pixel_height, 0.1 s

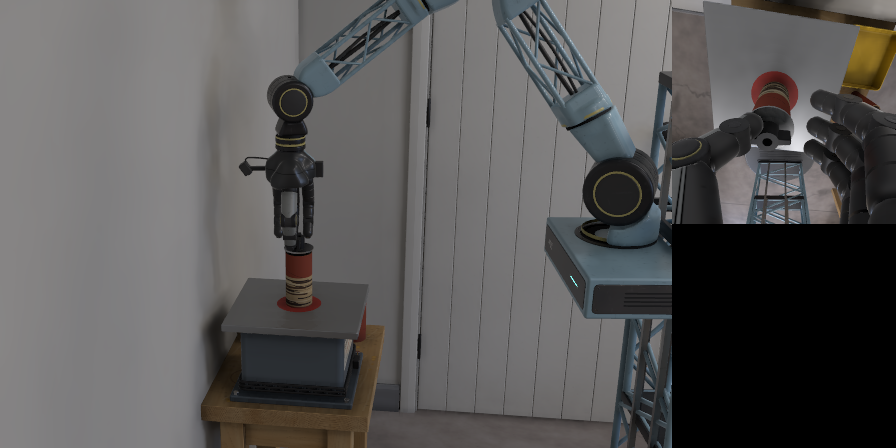R -85 629 1795, 1 100 0, 4 0 100, 46, tips 0 -34 175, 30 35 178, 0 35 178, -30 35 178. Camera 952, 0 32 95, 100 -1 0

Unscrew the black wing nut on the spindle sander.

R304232324500500500503t500497501i500500500m500500500r500500500
